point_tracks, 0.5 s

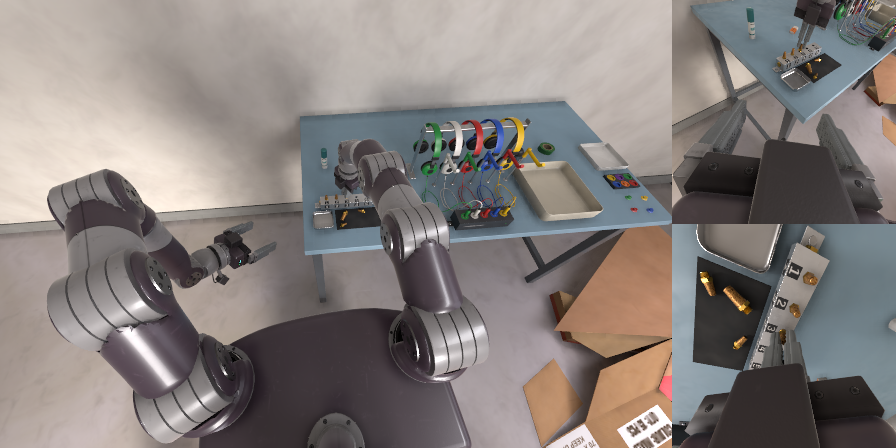R 40 -117 999, -2 45 89, -62 -70 34, 7. L -226 37 799, 58 -33 74, 75 57 -33, 94. Camera 842, 0 -54 -84
0: (347.5, 171.8, 0.892)
1: (347.9, 194.1, 0.995)
2: (343.3, 189.3, 1.004)
10: (223.5, 252.1, 0.709)
11: (272.1, 246.9, 0.780)
12: (247.0, 224.5, 0.817)

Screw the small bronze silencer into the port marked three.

0: (347.6, 171.7, 0.892)
1: (344.4, 193.6, 0.995)
2: (346.8, 189.7, 1.004)
10: (223.5, 252.0, 0.709)
11: (272.2, 246.9, 0.780)
12: (247.0, 224.5, 0.817)
